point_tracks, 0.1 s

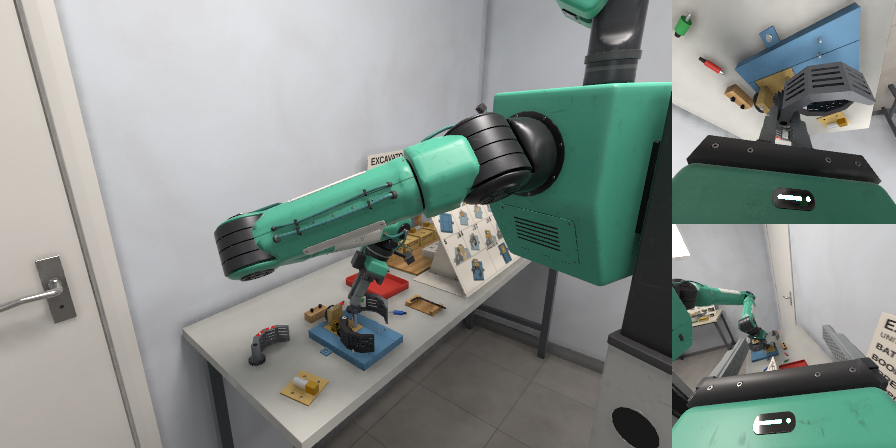R 375 -264 1166, -87 25 -43, -49 -29 82, 110. L 45 183 897, -42 89 21, 14 29 -95, 19. Base. Camera 546, -5 -95 -30
0: (477.7, 135.6, 1.217)
1: (467.4, 143.2, 1.112)
2: (437.0, 139.1, 1.219)
10: (374.3, 254.8, 0.873)
11: (354.7, 300.6, 0.879)
12: (351.7, 293.1, 0.916)
base: (0.000, 0.000, 0.000)

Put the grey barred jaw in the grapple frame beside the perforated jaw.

10: (374.5, 258.0, 0.875)
11: (354.5, 302.9, 0.886)
12: (352.2, 296.8, 0.915)
